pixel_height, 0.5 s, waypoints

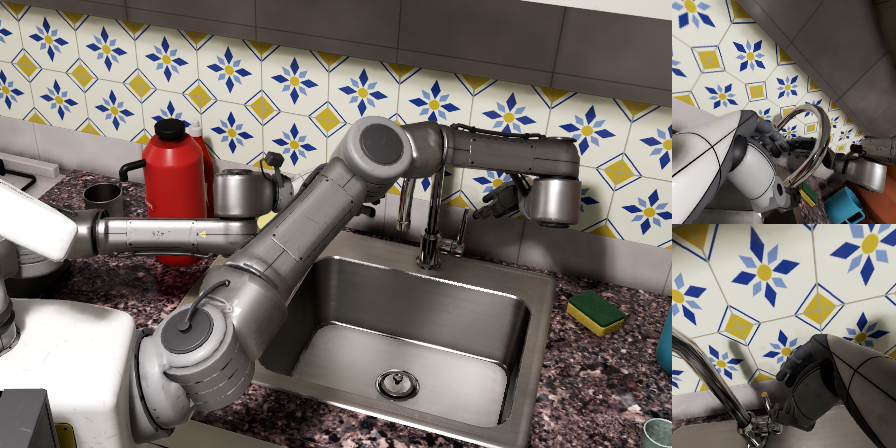R 306 818 1296, -60 68 43, 58 0 81, 32, tips 15 27 134, 25 74 135, 6 75 135, -11 75 131. L 86 736 1186, 93 23 -27, -28 0 -96, 53, tips 13 -16 134, 25 -85 135, 6 -85 135, -11 -86 131. Camera 1143, 2 55 83, 100 -3 0

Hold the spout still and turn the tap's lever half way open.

R483207322500497500495t500506499i500497500m500499500r500498500 L377199404500500500491t501495500i500505500m500505500r500505500
